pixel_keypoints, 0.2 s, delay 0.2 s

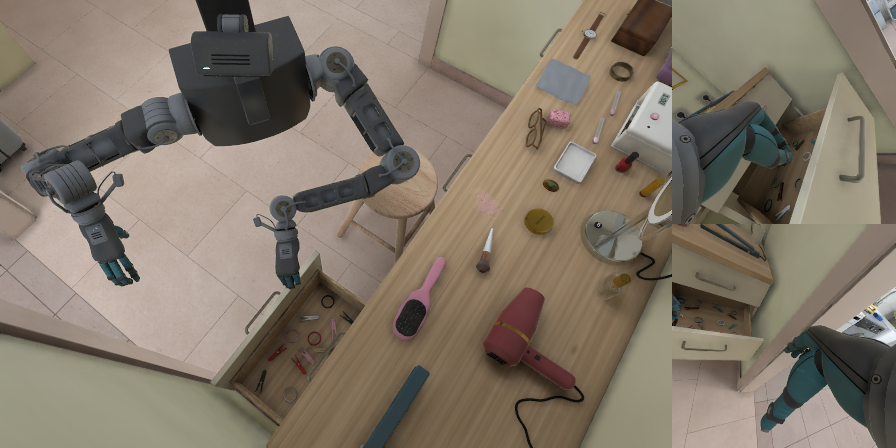R -492 77 1054, 2 40 92, 34 86 -38, 96, tips 15 -12 123, 21 106 124, 4 106 125, -13 107 122. L -130 170 1267, 15 72 68, -1 -69 73, 0, tips 15 -42 125, 17 -53 126, 6 -43 74, -10 -40 66. Base. Camera 1489, -2 -40 -92

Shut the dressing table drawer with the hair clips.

R269519500 L427506555441555532441560530t500495498i500503499m500500495r500500495 B500500500
